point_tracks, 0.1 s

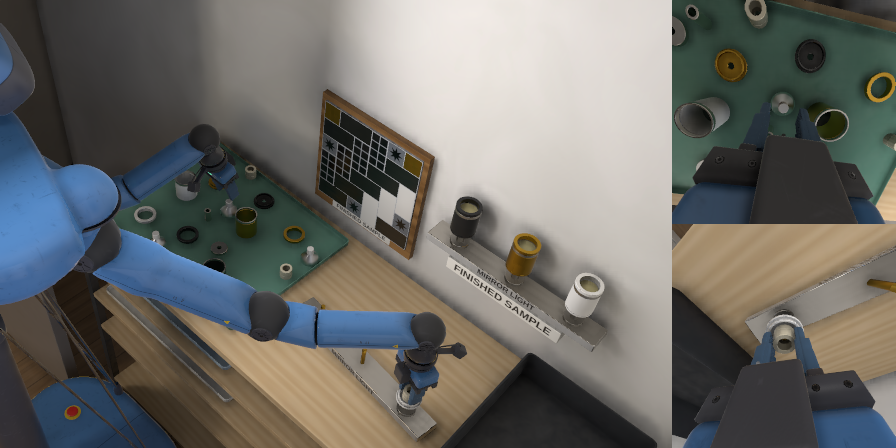R 162 363 1705, -7 68 73, -42 -68 60, 30. L -288 -92 2085, 13 50 86, 72 54 -43, 38. Base. Camera 1573, 8 -68 -73
0: (418.0, 359.7, 1.618)
1: (415.2, 399.9, 1.690)
2: (404.1, 381.0, 1.720)
10: (214.6, 162.8, 1.983)
11: (233.7, 194.2, 2.073)
12: (219.1, 182.7, 2.098)
base: (0.000, 0.000, 0.000)

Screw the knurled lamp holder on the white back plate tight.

0: (418.5, 359.6, 1.618)
1: (413.6, 402.9, 1.685)
2: (406.8, 377.9, 1.727)
10: (214.7, 162.7, 1.983)
11: (233.8, 194.2, 2.073)
12: (219.2, 182.7, 2.098)
